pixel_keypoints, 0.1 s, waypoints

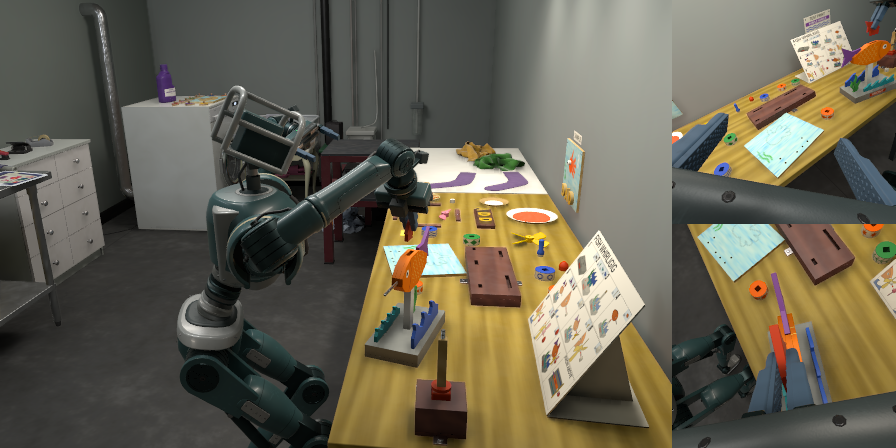R 165 0 1314, 24 63 74, 90 14 -41, 7. L -38 -246 1890, 77 43 -47, -63 63 -45, 110. Base. Camera 709, -3 -95 -32

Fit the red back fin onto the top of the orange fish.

R566456501570507500578510502 L460364500 B500500500
